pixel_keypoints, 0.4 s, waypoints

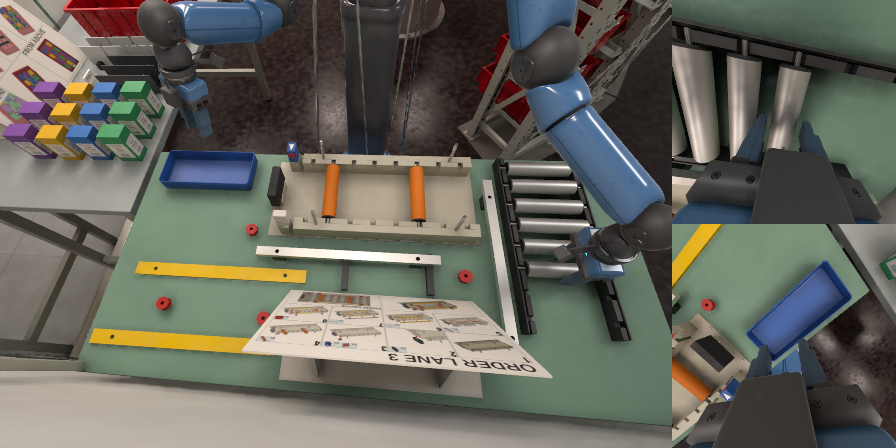R -330 -235 741, -6 58 81, -82 -50 30, 40. L 511 100 684, 6 43 90, -8 90 -43, 47. Base. Camera 730, -6 -43 -90

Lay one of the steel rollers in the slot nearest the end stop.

R346282500 L759541523726591520719547519 B500500500
